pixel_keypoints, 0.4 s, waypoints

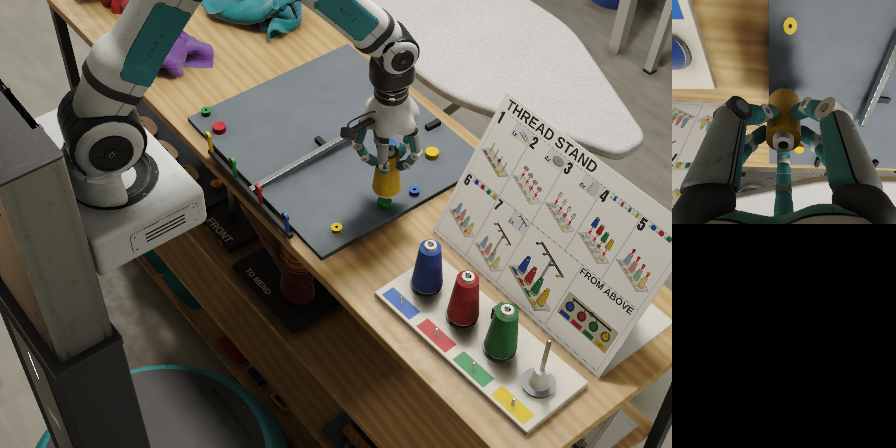R 95 -120 1844, 0 68 74, 24 -71 66, 35, tips 0 -25 146, 25 -8 145, 14 20 145, -16 21 146, -24 -9 145. Base. Camera 2259, 0 -67 -74

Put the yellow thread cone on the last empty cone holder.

R552324501547410503552389498t500511495i485506492m492490494r510487492l515502493 B500482500
